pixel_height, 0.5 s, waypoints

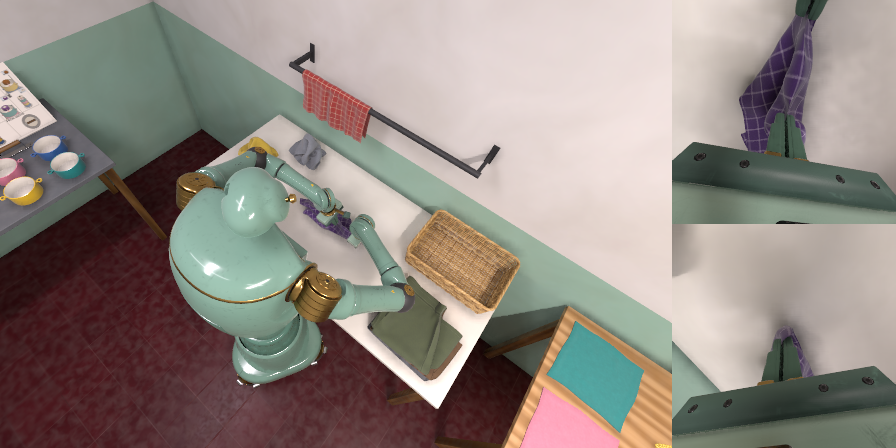R 167 1215 659, 6 96 29, -62 26 -74, 2. L 66 1218 738, 26 96 11, -62 25 -74, 2. Base. Camera 1288, 5 86 51, 100 -6 0

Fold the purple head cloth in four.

R358237073500500500528 L334221070500500500528 B500500500
